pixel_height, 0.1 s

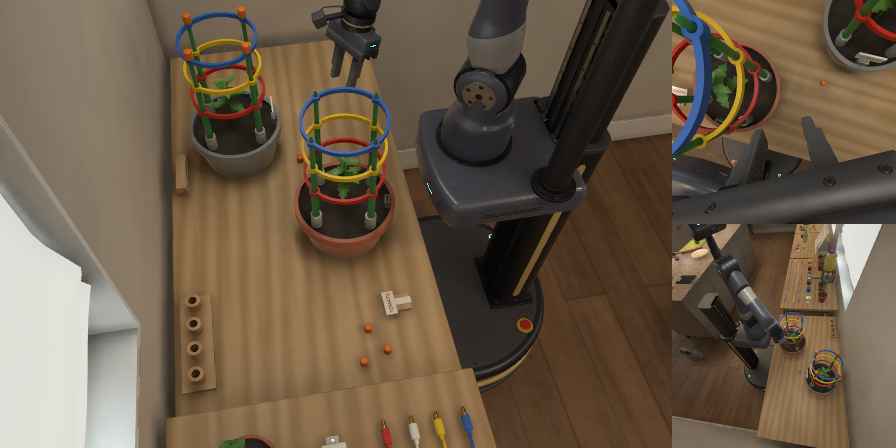R 7 873 965, -21 96 -17, -64 0 77, 40. Base. Camera 1213, -1 83 56, 100 1 0

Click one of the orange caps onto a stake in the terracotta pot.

R336089292495516507500 B500500500
